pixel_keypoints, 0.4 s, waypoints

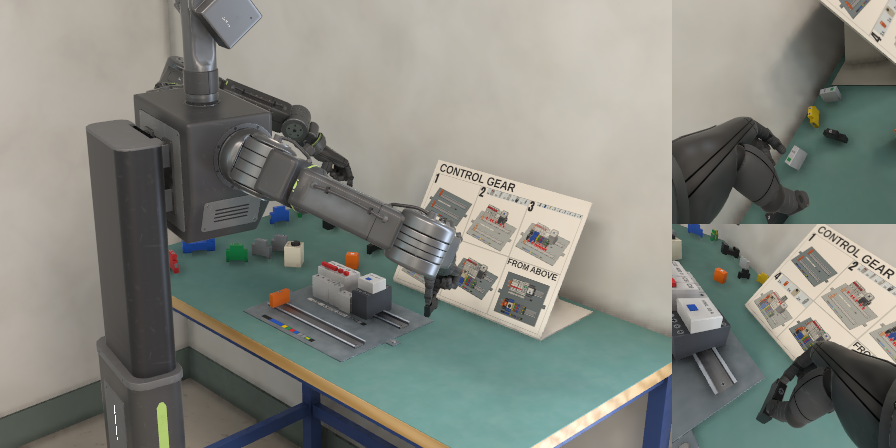R 197 150 2114, -16 90 41, 43 -31 84, 10, tips 13 24 104, 13 55 105, 5 37 56, -8 33 50, -17 33 46. L 1 -87 2559, 1 94 35, -94 12 -30, 34, tips 13 -7 104, 13 -71 106, 5 -36 62, -9 -34 55, -18 -33 50. Base. Camera 973, -1 -94 -35

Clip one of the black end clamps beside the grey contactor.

R567522526555598531561594525t501515495i502485495m500501497r500501499l500502497 L499378500488448500510445501t500500500i500500500m500500500l499500499 B501500500
